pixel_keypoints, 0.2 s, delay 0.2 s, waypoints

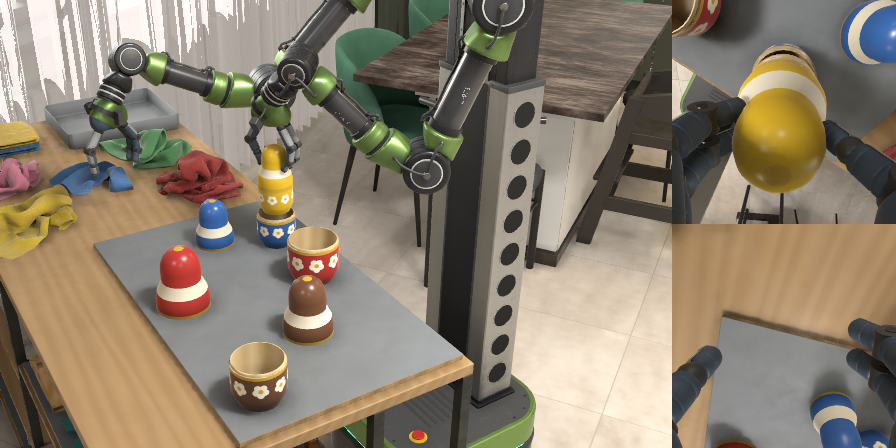R -507 -141 1976, 0 88 47, 61 -37 70, 89, tips 0 -54 146, 12 53 147, -12 53 147. L -137 -138 1887, 1 89 47, -89 -20 41, 48, tips 0 31 144, 12 -34 146, -12 -34 147. Base. Camera 977, 0 -88 -47

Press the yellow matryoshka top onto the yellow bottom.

R273333500259419499299395501t500501500i500500500m500501500 L435362513428434511448441514t500472491i500526493m500527493 B500500500
